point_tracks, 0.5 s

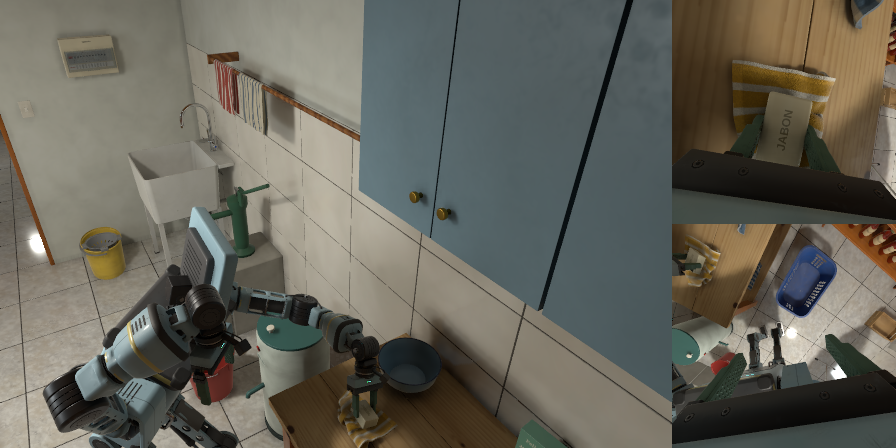R -265 346 1064, 0 86 51, -23 49 -84, 110. L 93 609 1541, -1 100 6, -85 2 -52, 55. Camera 1345, 0 -86 -51
0: (210.2, 337.6, 1.003)
1: (229.3, 355.9, 1.118)
2: (203.9, 400.4, 1.009)
10: (364.0, 373.8, 1.534)
11: (354.1, 412.6, 1.522)
12: (372.9, 407.3, 1.560)

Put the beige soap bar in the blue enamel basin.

0: (210.2, 337.7, 1.003)
1: (229.3, 356.0, 1.118)
2: (203.9, 400.5, 1.009)
10: (363.9, 365.5, 1.514)
11: (356.3, 404.6, 1.505)
12: (372.3, 399.4, 1.540)
